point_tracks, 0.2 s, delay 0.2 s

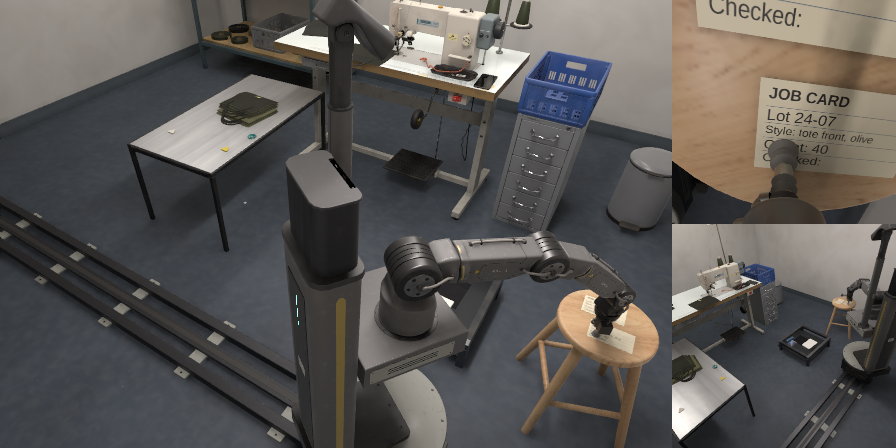R 796 341 1492, 4 77 64, 98 9 -16, 0. Base. Camera 1191, 0 -77 -64
0: (607.0, 308.5, 1.415)
1: (591.0, 333.7, 1.494)
2: (597.9, 334.5, 1.491)
base: (0.000, 0.000, 0.000)

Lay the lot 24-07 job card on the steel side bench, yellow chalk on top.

0: (607.5, 307.6, 1.413)
1: (591.4, 332.9, 1.491)
2: (598.4, 333.7, 1.488)
